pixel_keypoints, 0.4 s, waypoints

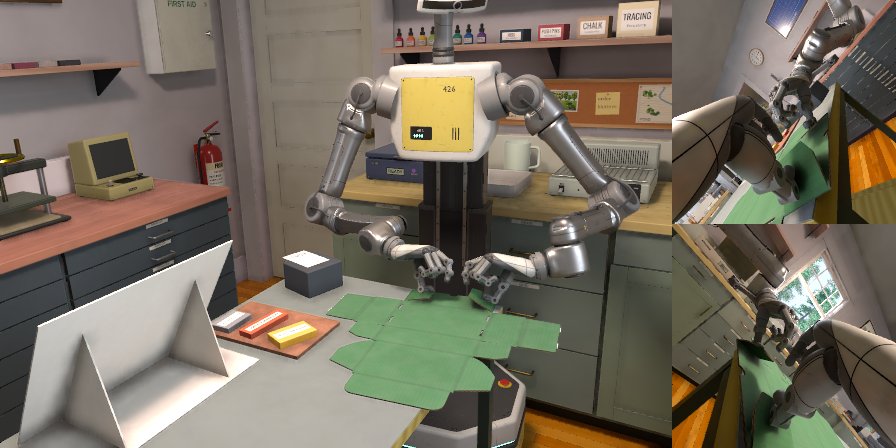R 259 157 1472, 36 86 -36, 61 -51 -60, 23, tips 16 25 121, 17 81 123, 7 47 80, -11 44 72. L 340 166 1433, -64 75 16, 75 66 -9, 22, tips 16 -26 121, 17 -81 124, 7 -47 80, -11 -43 72. Base. Camera 637, -5 -95 -30

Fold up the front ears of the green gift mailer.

R583536502595603502609590499t500498501i500500500m500499500r500500500 L670551503643614503627594503t499503500i500500500m500500501r500500500 B500500500
